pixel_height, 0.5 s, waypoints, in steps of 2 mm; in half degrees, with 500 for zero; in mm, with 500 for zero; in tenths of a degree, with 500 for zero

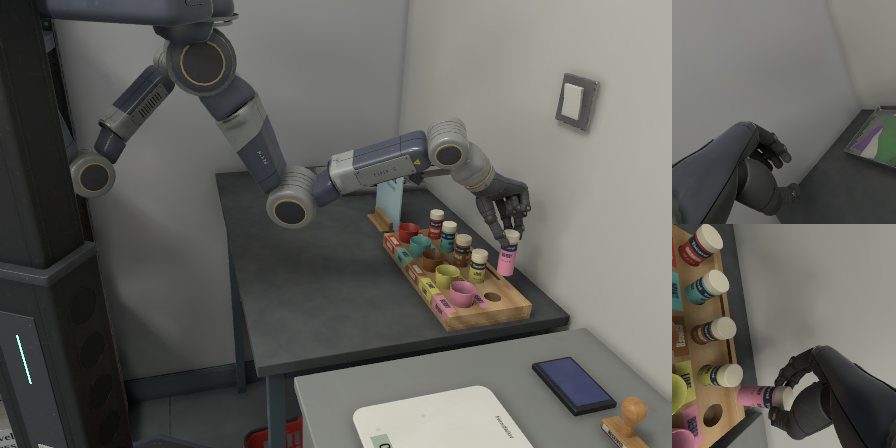R 333 445 879, 38 87 -32, 64 0 77, 24, tips 15 26 124, 24 65 125, 7 65 125, -10 43 56, -22 42 51. L -248 339 1373, 31 89 34, -20 41 -89, 28, tips 15 -25 125, 21 -68 126, 4 -68 125, -12 -69 121, -27 -71 109. Base. Camera 1451, 1 44 90, 100 -3 0

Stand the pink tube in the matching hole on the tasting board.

R497256489500519500485t501510498i499496499m500494498r500500500l501499501 L235106556500500500501t499501500i500500500m500500500r500500500l500500500 B500500500
